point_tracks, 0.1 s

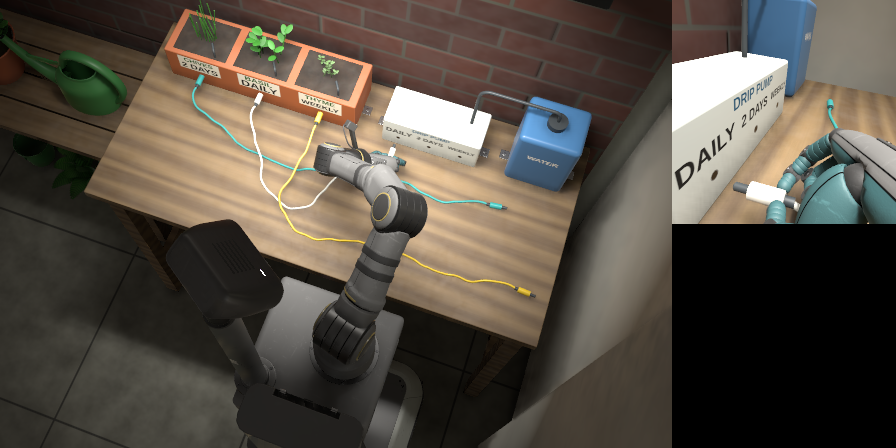R 134 -160 1888, 25 -23 94, 92 35 -16, 3, tips 14 27 91, 16 48 92, 6 38 52. Base. Camera 2570, -1 -38 -93
0: (380.8, 164.5, 1.775)
1: (385.9, 155.1, 1.890)
2: (394.9, 158.4, 1.886)
3: (0.014, 0.027, 0.091)
4: (0.016, 0.048, 0.092)
5: (0.006, 0.038, 0.052)
base: (0.000, 0.000, 0.000)

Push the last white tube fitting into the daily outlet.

0: (381.9, 164.2, 1.778)
1: (387.1, 154.8, 1.892)
2: (394.9, 157.5, 1.889)
3: (0.017, 0.043, 0.082)
4: (0.019, 0.033, 0.082)
